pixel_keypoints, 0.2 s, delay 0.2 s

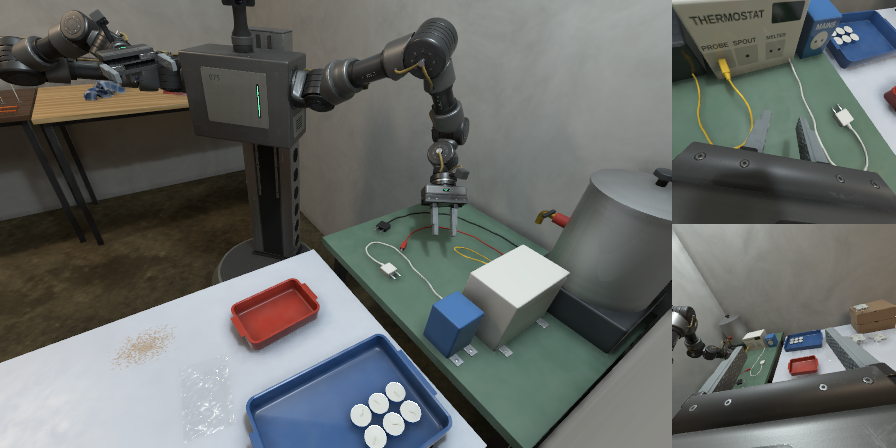R -421 -338 735, 70 50 -51, -71 46 -53, 110. L 285 20 877, -5 98 -19, -100 -5 -1, 36. Base. Camera 604, 5 -81 -58

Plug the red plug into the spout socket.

R289251500 L589443548568498563588507546 B500500500
